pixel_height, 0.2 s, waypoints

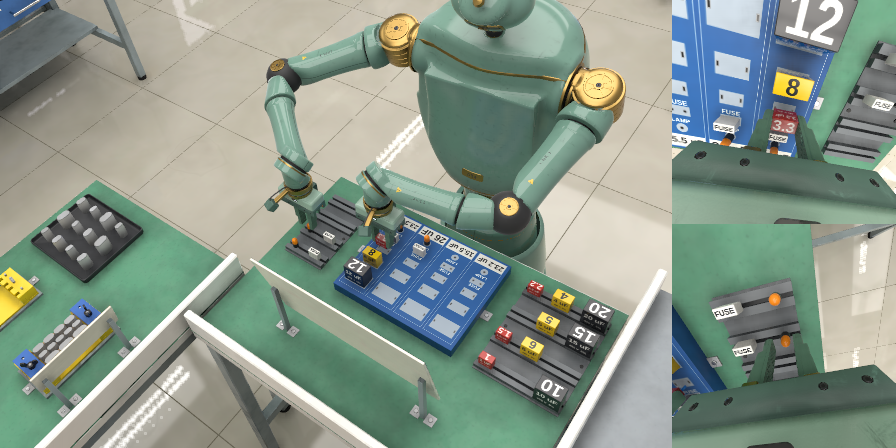R -228 1277 1085, 0 100 0, -79 0 62, 26. L -39 1264 999, 0 100 1, -79 -1 61, 31. Base. Camera 1333, -9 76 64, 99 12 0

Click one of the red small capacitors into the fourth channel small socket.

R307222052500500500500 L382240064500500500469 B500500500
